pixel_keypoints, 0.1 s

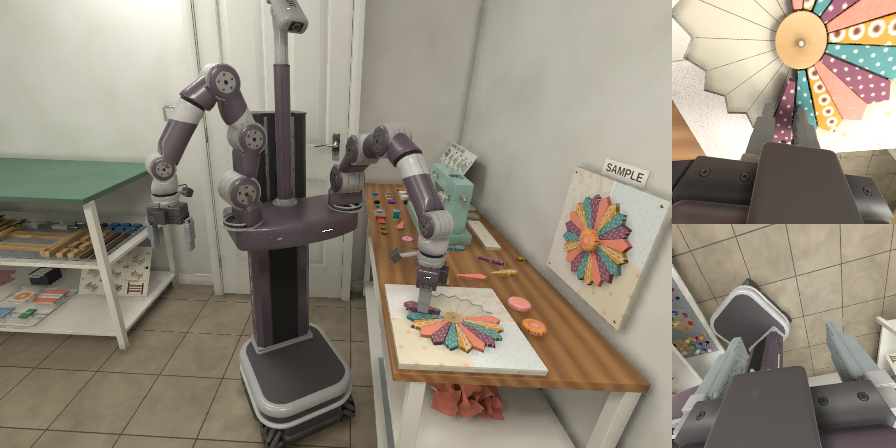R -463 58 998, -3 93 38, -99 -7 8, 94. L 228 208 911, -3 92 39, -33 36 -87, 24. Base. Camera 576, 3 -92 -38

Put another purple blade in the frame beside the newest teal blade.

R331469500357531500319527500 L593560502587627505588615497 B500500500
